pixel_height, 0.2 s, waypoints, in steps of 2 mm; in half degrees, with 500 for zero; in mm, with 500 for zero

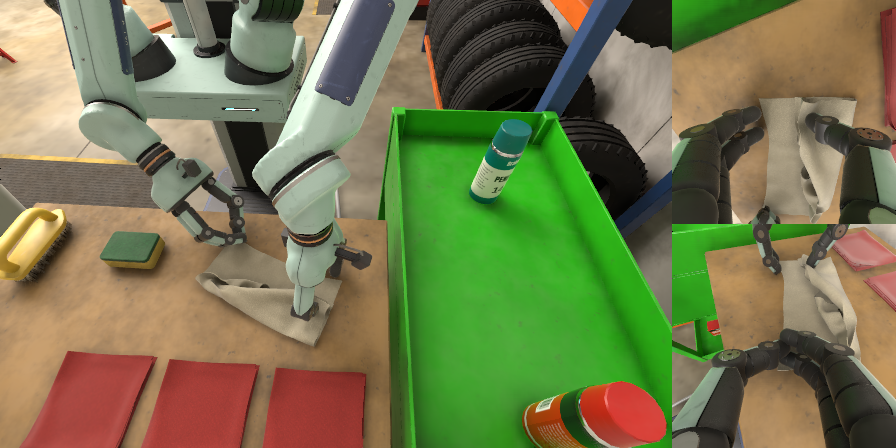R -206 517 364, 62 70 -36, -49 -1 -87, 0, tips 0 -3 173, 15 4 177, -15 3 176. L -39 522 255, 1 100 2, -32 2 -95, 56, tips 0 39 176, 15 -39 178, -15 -39 178. Camera 1345, -2 80 60, 100 2 0

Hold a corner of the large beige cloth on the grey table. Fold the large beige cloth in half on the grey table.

R237235410501500501500t500520488i500481490m500482492 L319285411501500500492t500495500i500505500m500505500
